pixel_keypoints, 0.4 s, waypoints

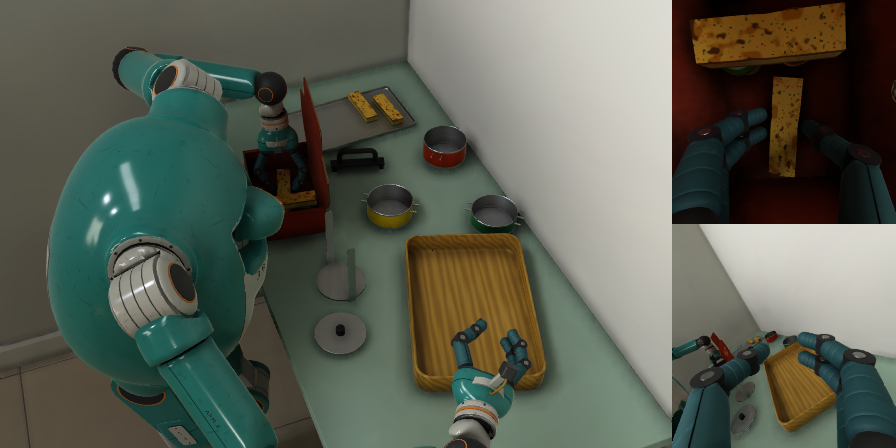R 240 169 1315, 29 -64 71, 89 45 4, 30, tips 0 -24 145, 12 23 147, -12 23 147. L -119 -91 1979, 9 85 52, -99 11 0, 37, tips 0 28 146, 12 -26 146, -12 -26 147. Base. Camera 2151, -2 -70 -71

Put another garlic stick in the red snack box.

R643757500641653500672676500t500500500i500500500m500500500 L440357492433431492461426492t500500500i500500500m500500500 B500500500
